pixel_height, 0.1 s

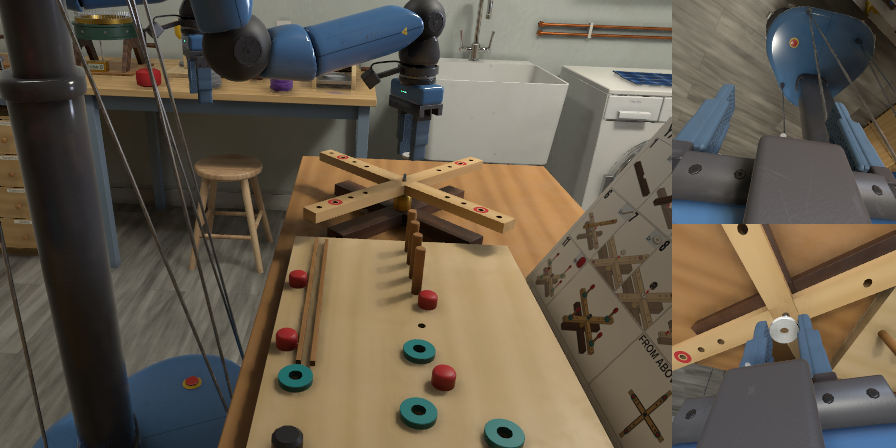R 146 302 983, 0 100 0, 47 0 -88, 29. L -285 262 1225, 0 100 0, 39 0 -92, 94. Base. Camera 438, 1 42 91, 100 -3 0

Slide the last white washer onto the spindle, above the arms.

R408153129501500497472 L200091176 B500500500
